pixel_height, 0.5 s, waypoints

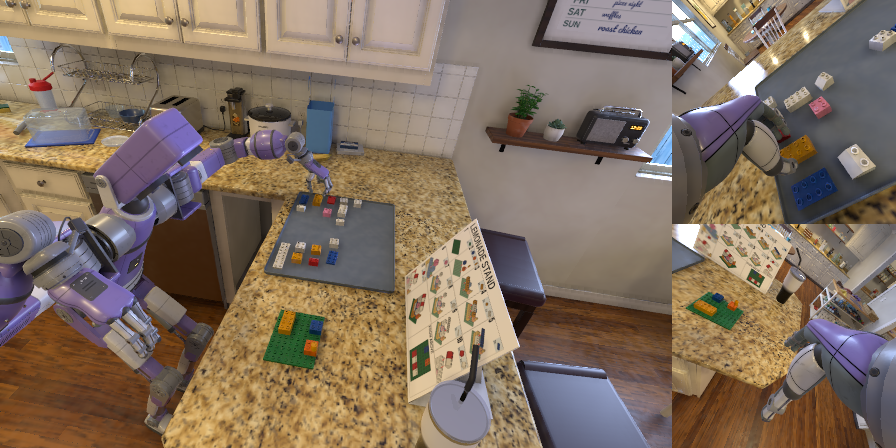R -336 537 383, 0 100 0, 96 0 -28, 96, tips 15 -12 123, 21 106 124, 4 106 125, -13 107 122. L -20 726 1236, -1 100 0, -99 -1 16, 40, tips 15 -19 124, 24 -74 125, 6 -74 125, -10 -41 66. Base. Camera 782, 5 58 81, 100 -8 0

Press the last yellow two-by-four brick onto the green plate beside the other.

R124329245 L317197026499500500501t500500500m500500500r500500500 B500500500
